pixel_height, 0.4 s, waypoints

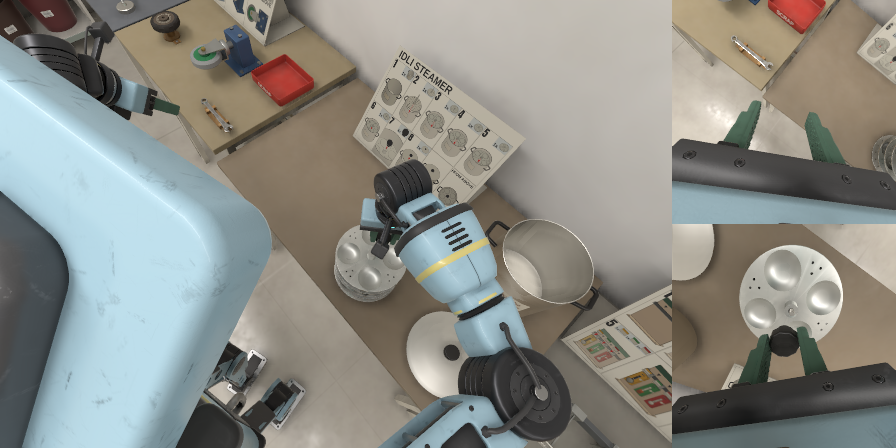R 116 641 269, 1 100 0, -99 1 13, 32. L -354 503 506, 23 82 52, 92 0 -40, 55. Base. Camera 852, 2 91 42, 100 -2 0

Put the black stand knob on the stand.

R372246196500465500491 L159103350 B500500500
